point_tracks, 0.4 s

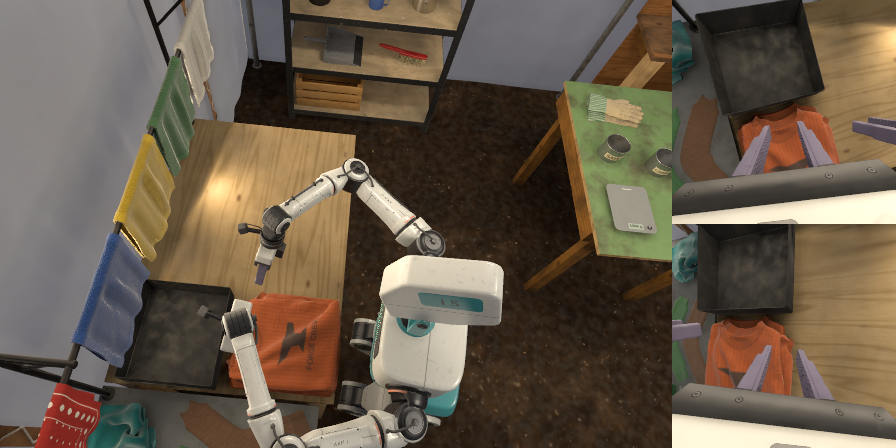R -230 155 1392, -27 65 71, 18 -70 70, 46. L -287 300 1275, -24 27 93, 21 -92 32, 49. Base. Camera 2304, 6 -45 -89
0: (267.2, 249.6, 1.307)
1: (257.8, 281.2, 1.369)
2: (264.0, 264.9, 1.415)
10: (235.3, 325.9, 1.163)
11: (237.5, 316.4, 1.286)
12: (230.7, 340.6, 1.264)
base: (0.000, 0.000, 0.000)

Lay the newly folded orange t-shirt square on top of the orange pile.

0: (268.4, 237.9, 1.335)
1: (260.6, 272.4, 1.387)
2: (264.3, 257.4, 1.437)
10: (244.6, 310.4, 1.210)
11: (243.6, 306.4, 1.331)
12: (239.9, 328.6, 1.306)
